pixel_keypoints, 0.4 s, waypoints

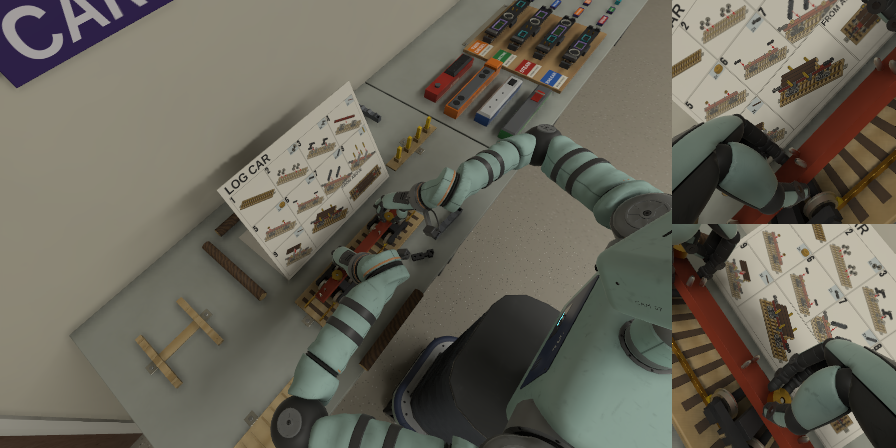R 132 -13 896, -2 47 88, -90 -39 18, 13, tips 12 28 104, 20 49 104, 4 58 105. L 22 105 854, -1 46 89, 76 58 -29, 10, tips 13 -23 104, 13 -53 105, 5 -38 53. Base. Camera 1711, -4 -49 -87

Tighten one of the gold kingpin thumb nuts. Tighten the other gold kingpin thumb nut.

R560451501560495500544486502t500492500i500509500m500506500 L510535503511569504504562501t503471488i505527487m500500501 B500500500
